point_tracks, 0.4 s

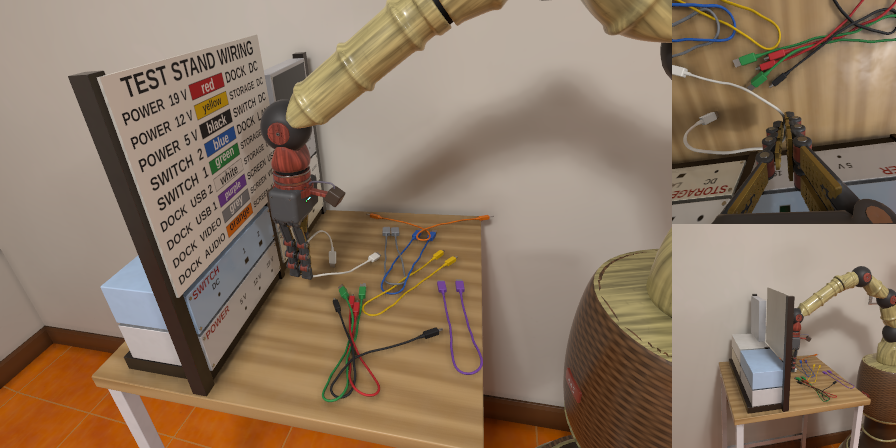R -64 83 812, 5 86 50, -37 48 -79, 3. Base. Camera 549, -10 -87 -48
0: (295.3, 211.5, 0.752)
1: (304.2, 262.9, 0.821)
2: (299.0, 269.5, 0.803)
base: (0.000, 0.000, 0.000)

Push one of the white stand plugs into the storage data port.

0: (292.2, 244.6, 0.758)
1: (300.5, 293.5, 0.825)
2: (295.9, 299.9, 0.809)
